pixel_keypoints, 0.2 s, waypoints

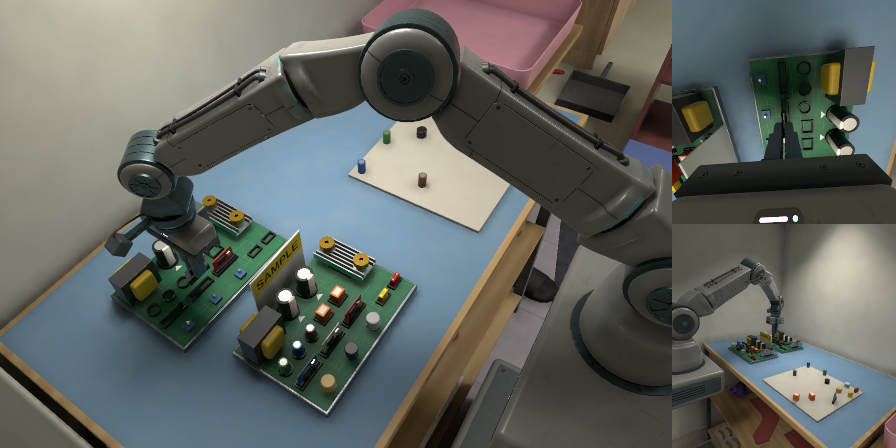R -222 68 878, 6 64 76, -81 -41 42, 3. Base. Camera 774, -6 -65 -76

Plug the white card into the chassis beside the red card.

R338504514363579514354571511 B500500500
